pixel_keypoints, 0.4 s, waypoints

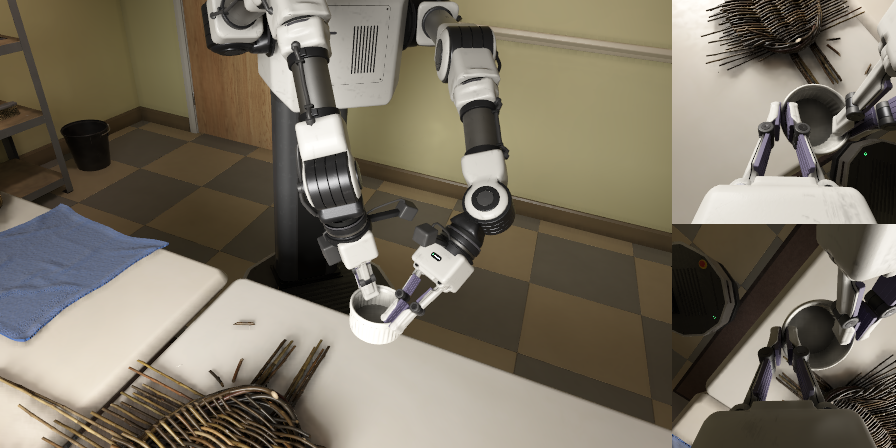R 52 102 768, 26 73 63, 33 54 -77, 6. L 90 143 711, -64 77 1, -56 -48 67, 7. Camera 628, 4 -83 -56

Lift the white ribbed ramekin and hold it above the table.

R513514499524579509536606490 L610548500555632498563645505
